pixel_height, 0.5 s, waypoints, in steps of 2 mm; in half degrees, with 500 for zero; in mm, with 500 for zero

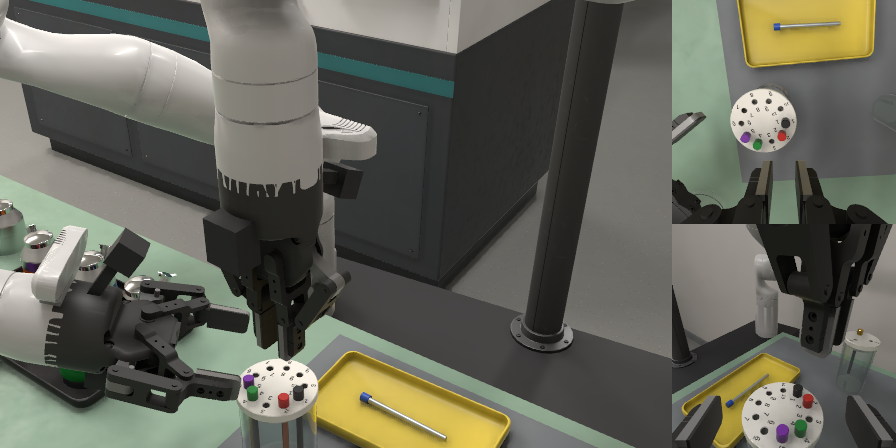R -93 431 506, 97 23 1, 2 -4 -100, 85. L -47 379 478, 0 100 0, 78 0 -62, 17. Camera 1431, 0 51 86, 100 0 0

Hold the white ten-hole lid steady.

R244356497505501493501 L276337518500494500500
